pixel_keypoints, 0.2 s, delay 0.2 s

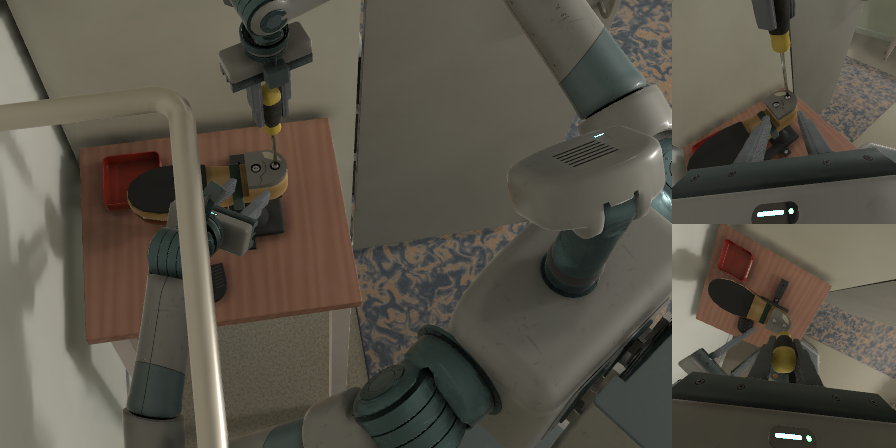R -104 -177 1496, -1 47 88, 89 -40 23, 31. L -148 -51 1575, 30 -37 88, 93 34 -17, 50. Base. Camera 1586, 1 -47 -88

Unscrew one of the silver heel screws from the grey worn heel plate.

R430268504428336508441336500 L382492500 B500500500
